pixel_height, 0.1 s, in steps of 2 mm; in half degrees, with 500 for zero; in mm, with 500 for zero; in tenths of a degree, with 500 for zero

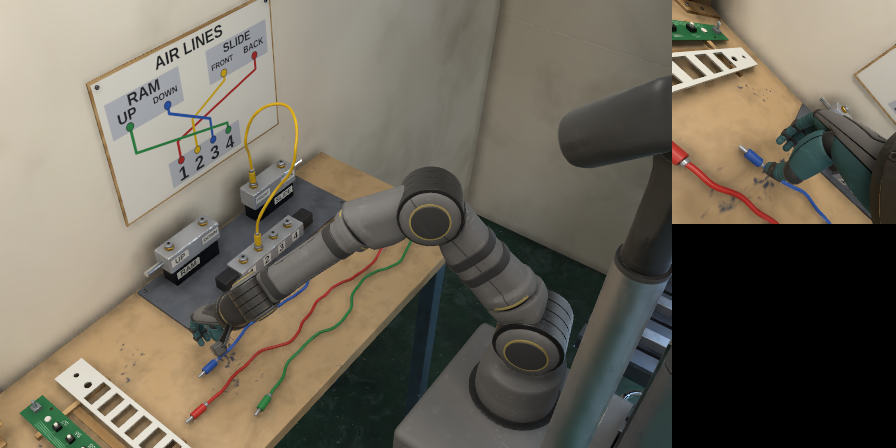R -223 994 756, -4 100 -4, -78 0 62, 28, tips 13 19 104, 18 60 105, 3 60 106. Base. Camera 1900, 0 68 73, 100 0 0

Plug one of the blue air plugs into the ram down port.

R209348449t500500500 B500500500
